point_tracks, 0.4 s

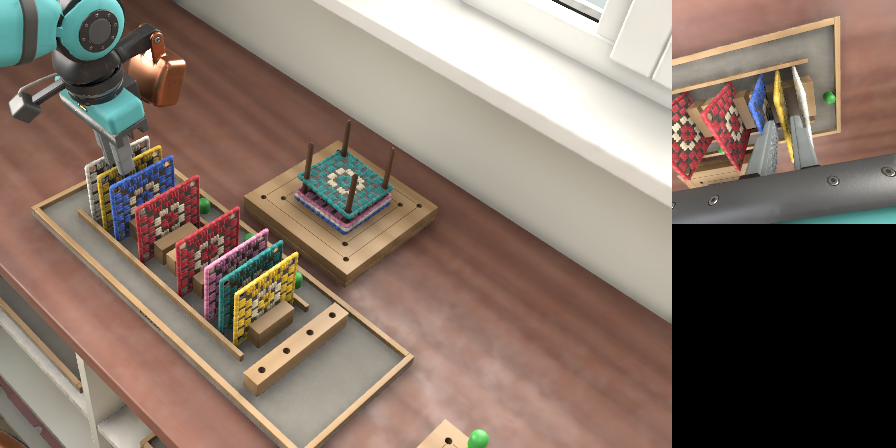R -279 -83 1006, 0 63 78, -73 -53 43, 16. Camera 1593, 11 -71 -70
0: (95.8, 86.8, 0.913)
1: (126.4, 165.2, 0.998)
2: (109.0, 151.3, 1.014)

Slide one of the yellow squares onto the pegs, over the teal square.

0: (99.9, 97.6, 0.927)
1: (129.8, 174.0, 1.013)
2: (112.6, 160.1, 1.028)
